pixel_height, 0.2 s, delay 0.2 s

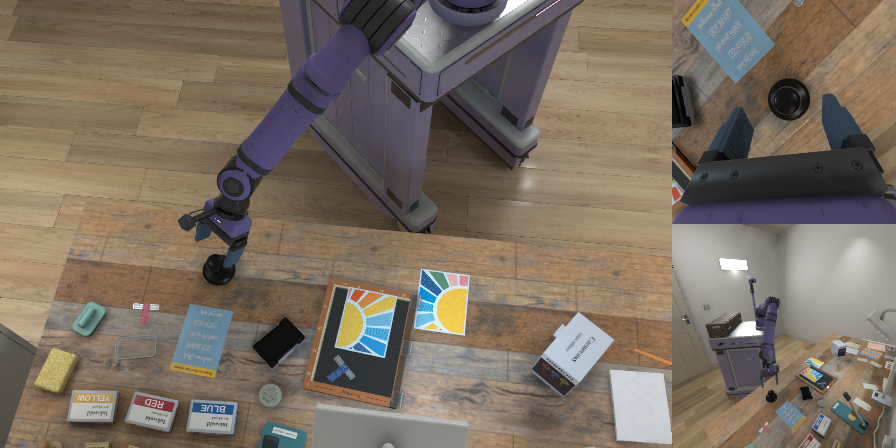R -315 1316 626, -38 83 -40, -73 0 69, 80. Camera 1417, -4 89 46, 100 5 0

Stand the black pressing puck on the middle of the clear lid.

R216253074500500500500
